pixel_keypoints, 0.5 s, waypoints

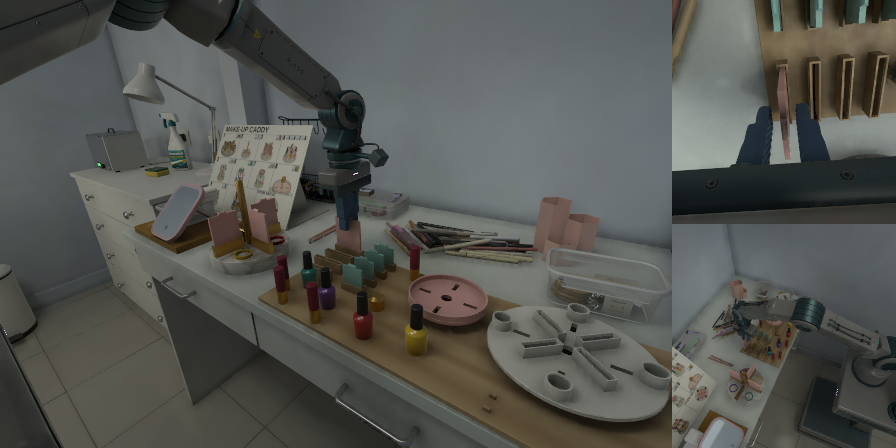R 27 -4 693, 7 92 38, -65 33 -68, 20. Base. Camera 349, -7 -92 -37

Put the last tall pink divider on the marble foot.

R508411498514492489509497508 B500500500
